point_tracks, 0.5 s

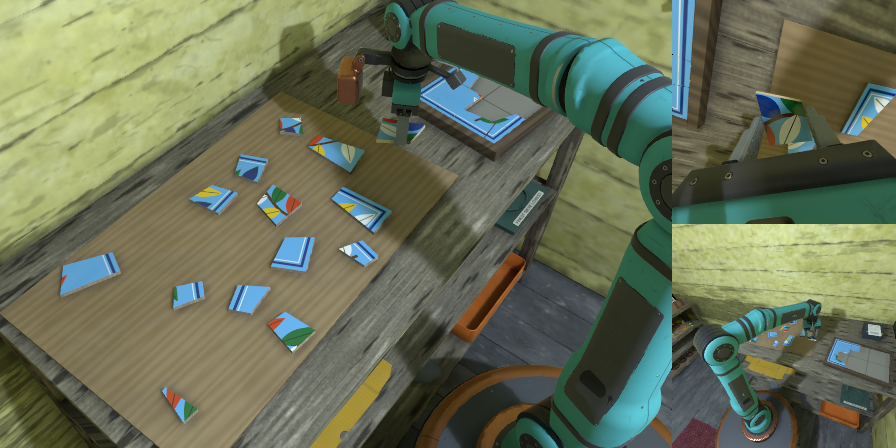R 127 -185 1169, -1 66 75, -16 74 -65, 58. Camera 856, 0 -65 -76
0: (408.1, 73.1, 1.079)
1: (403.5, 113.2, 1.195)
2: (400.0, 139.4, 1.144)

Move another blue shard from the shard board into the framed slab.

0: (479.2, 50.3, 1.147)
1: (475.3, 92.3, 1.259)
2: (461.0, 111.7, 1.217)
